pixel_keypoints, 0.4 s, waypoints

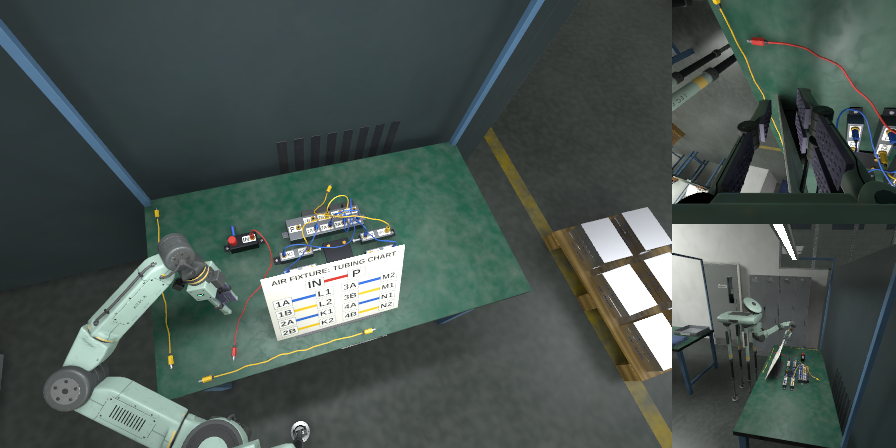R -309 225 980, 25 65 71, -3 -73 68, 27. Base. Camera 1189, 8 -43 -90

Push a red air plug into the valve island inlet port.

R367608504385653502394631497 B500500500
